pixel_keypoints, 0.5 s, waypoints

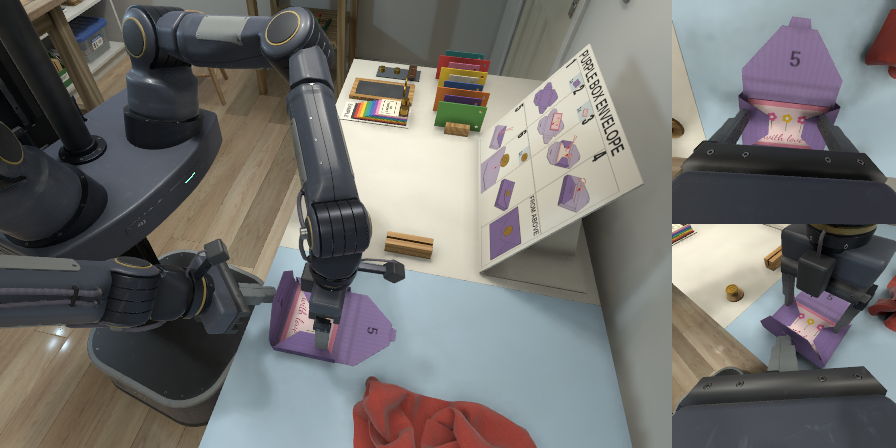R -111 115 677, 66 14 74, 50 66 -57, 0. L -13 148 701, -7 64 77, -19 75 -64, 100. Base. Camera 650, 1 -66 -75

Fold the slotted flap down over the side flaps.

R387623531446616527451629527 L497573509484681505498588506 B500500500
